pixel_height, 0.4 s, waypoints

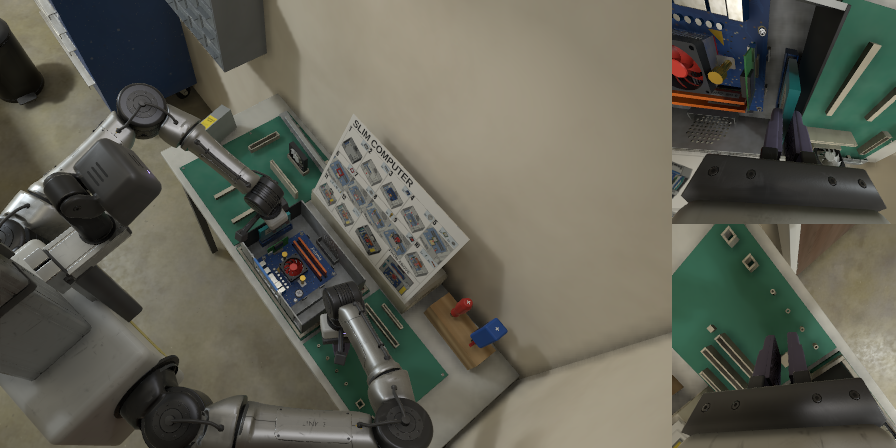R 101 1160 229, 5 90 -43, -99 -1 -13, 13. L -81 1147 564, 9 99 11, -60 -3 80, 8. Base. Camera 1254, 7 90 44, 100 -8 0

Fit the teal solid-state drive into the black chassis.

R339346094500501500500 L274222098500500500497 B500500500
